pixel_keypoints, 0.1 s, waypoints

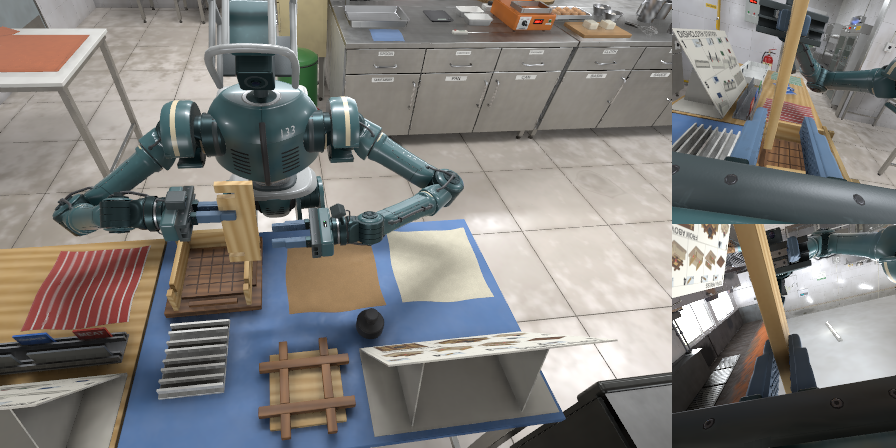R -212 -25 739, 99 -4 14, -13 -73 68, 12. L -130 25 819, -99 8 -9, -12 -72 68, 36. Base. Camera 862, 4 -69 -72

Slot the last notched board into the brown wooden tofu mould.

R333482502395483504395473494 L494511501441503498441530498 B500500500
